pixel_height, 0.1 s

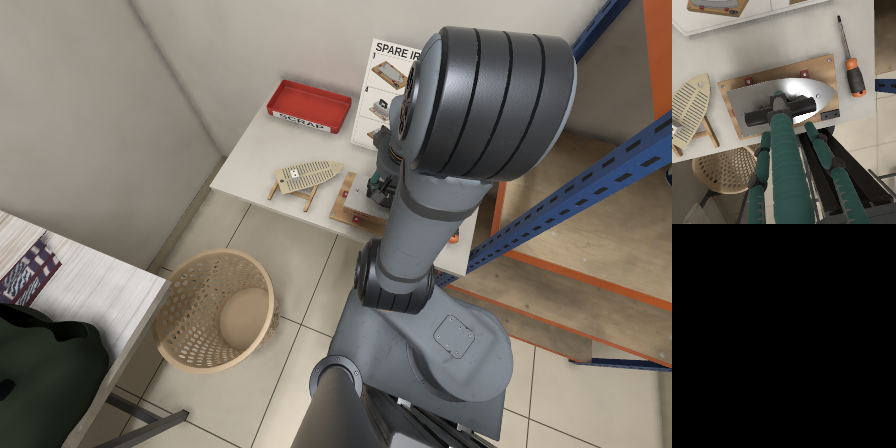R 143 609 366, 8 98 19, 98 -10 14, 70. Base. Camera 760, 0 92 40, 100 0 0

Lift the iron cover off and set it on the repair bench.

R390189128500500500500 B500500500
